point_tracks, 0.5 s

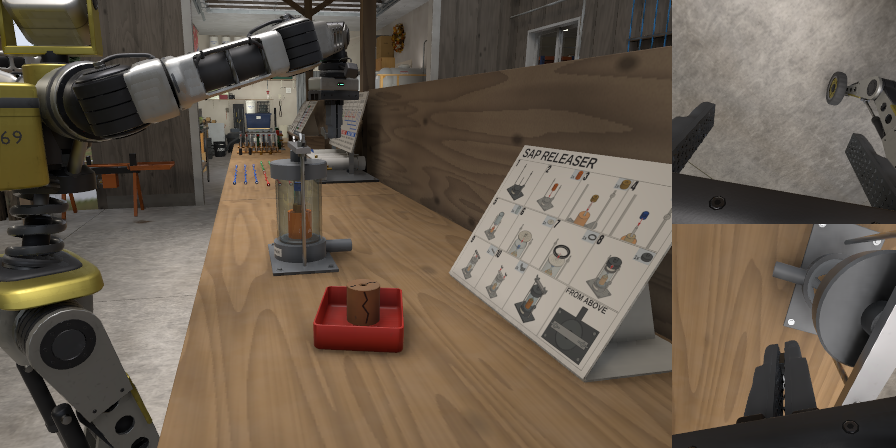R -4 -210 1138, 1 97 23, -77 15 -62, 4. L -789 -225 1367, 1 97 23, 70 16 -70, 110. Base. Camera 342, -1 -97 -23
0: (332.9, 77.5, 1.111)
1: (337.3, 131.5, 1.145)
2: (329.3, 131.9, 1.131)
10: (43.6, 97.0, 1.339)
11: (57.0, 142.9, 1.322)
12: (42.9, 140.8, 1.412)
base: (0.000, 0.000, 0.000)

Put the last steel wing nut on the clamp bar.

0: (295.2, 70.4, 1.109)
1: (300.0, 124.8, 1.142)
2: (292.8, 125.0, 1.130)
10: (43.5, 97.0, 1.339)
11: (56.9, 142.9, 1.321)
12: (42.9, 140.7, 1.412)
